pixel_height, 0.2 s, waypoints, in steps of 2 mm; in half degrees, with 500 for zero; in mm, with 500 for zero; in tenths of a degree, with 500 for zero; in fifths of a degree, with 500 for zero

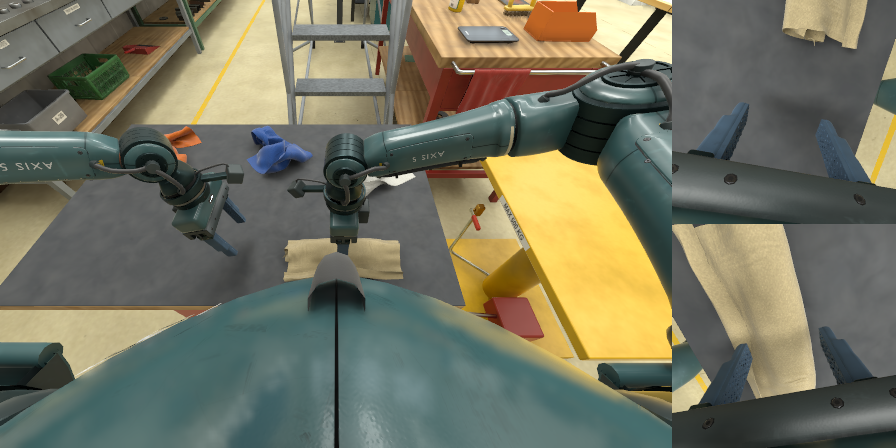R 13 450 283, 0 100 -1, 1 1 100, 70. L -208 430 282, 25 97 0, 0 0 -100, 70. Base. Head 0 54. Camera 1300, 0 81 58, 100 0 0

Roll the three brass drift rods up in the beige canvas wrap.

R341238425500500500500 L234233435 B500500500
